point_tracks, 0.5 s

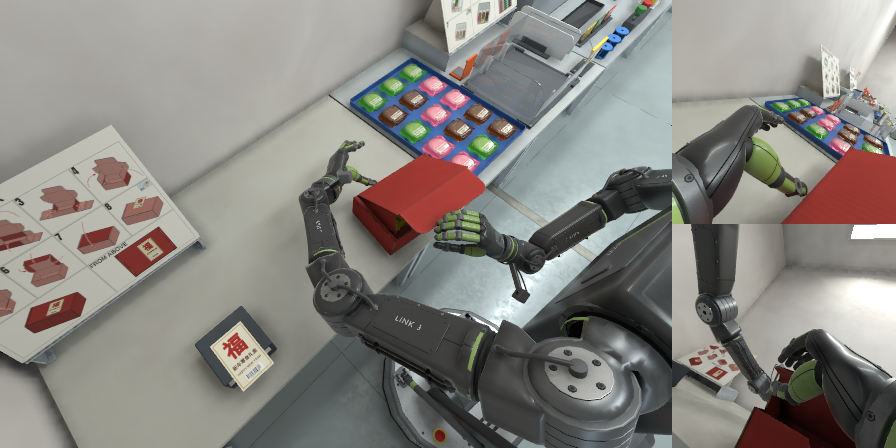R 227 35 747, -97 -1 23, -19 -50 -85, 31, tips 15 24 124, 21 69 126, 4 70 125, -12 70 122, -27 73 109. L 81 -164 932, 78 -9 61, 29 93 -24, 96, tips 16 12 122, 21 -104 125, 4 -106 125, -13 -107 121, -28 -104 102. Base. Camera 1597, 0 -48 -87
0: (499.8, 240.4, 0.720)
1: (439.0, 244.4, 0.768)
2: (440.6, 233.6, 0.725)
3: (0.015, 0.024, 0.124)
4: (0.021, 0.069, 0.126)
5: (0.004, 0.070, 0.125)
6: (-0.012, 0.070, 0.122)
7: (-0.027, 0.073, 0.109)
10: (329.9, 161.6, 0.858)
11: (372.0, 181.6, 0.918)
12: (358.5, 143.6, 0.946)
13: (0.016, 0.012, 0.122)
14: (0.021, -0.104, 0.125)
15: (0.004, -0.106, 0.125)
16: (-0.013, -0.107, 0.121)
17: (-0.028, -0.104, 0.102)
base: (0.000, 0.000, 0.000)

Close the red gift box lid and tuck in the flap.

0: (500.9, 233.2, 0.705)
1: (438.8, 235.8, 0.756)
2: (440.4, 224.1, 0.713)
4: (0.021, 0.070, 0.126)
5: (0.004, 0.069, 0.125)
6: (-0.012, 0.071, 0.122)
10: (329.9, 161.6, 0.858)
11: (372.1, 181.6, 0.918)
12: (358.5, 143.6, 0.946)
13: (0.015, 0.012, 0.122)
14: (0.021, -0.106, 0.125)
16: (-0.013, -0.106, 0.121)
17: (-0.028, -0.104, 0.103)
